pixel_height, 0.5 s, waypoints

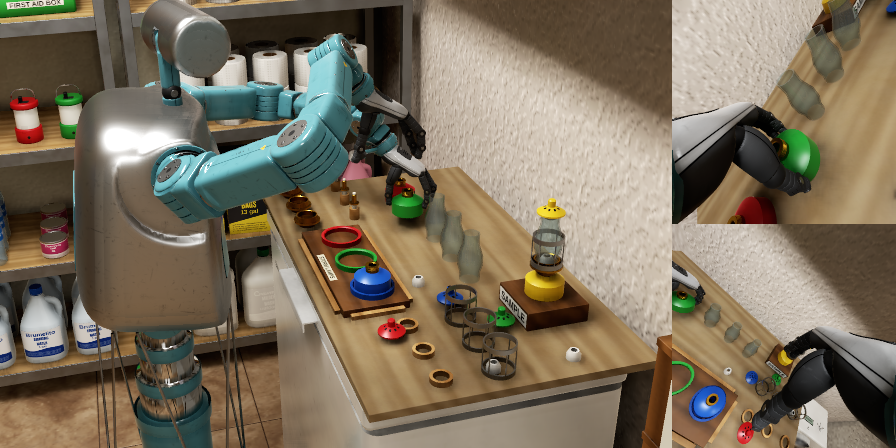R 81 610 1557, 0 100 0, 97 0 26, 96, tips 15 -12 123, 21 106 124, 4 106 125. L 154 880 1929, 0 100 0, -98 0 19, 69, tips 15 -1 125, 21 -85 125, 4 -86 125. Base. Camera 957, -1 44 90, 100 2 0

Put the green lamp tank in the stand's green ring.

R385153347t500500500i500500500m500500500 L384214094500502500485t501483500i500512499m500506499 B500500500
